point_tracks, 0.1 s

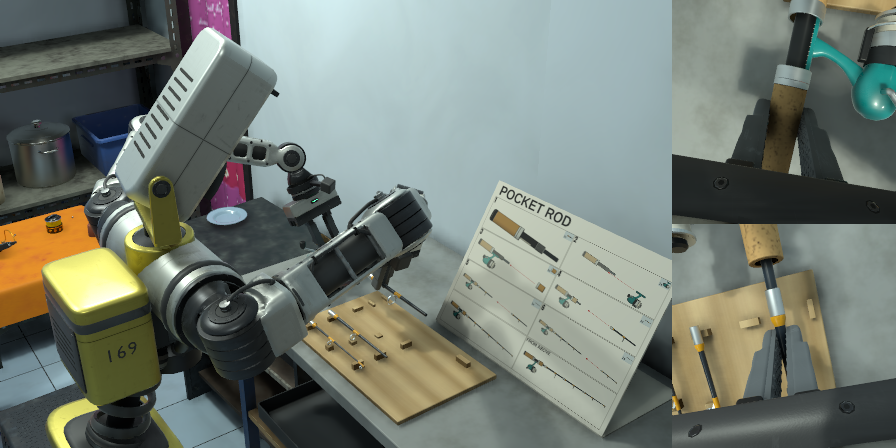R 88 114 1697, -19 73 66, 84 -23 49, 7. L -12 46 1835, 40 89 20, -81 45 -37, 25. Base. Camera 936, -3 -89 -45
0: (393.5, 237.4, 1.617)
1: (373.9, 282.5, 1.690)
2: (384.8, 278.9, 1.703)
10: (306.4, 194.1, 1.811)
11: (320.9, 249.4, 1.827)
12: (337.9, 239.8, 1.843)
base: (0.000, 0.000, 0.000)

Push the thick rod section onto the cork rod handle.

0: (390.1, 235.3, 1.625)
1: (372.0, 279.8, 1.700)
2: (380.3, 277.2, 1.710)
10: (306.3, 193.9, 1.811)
11: (325.5, 246.5, 1.831)
12: (333.2, 242.1, 1.838)
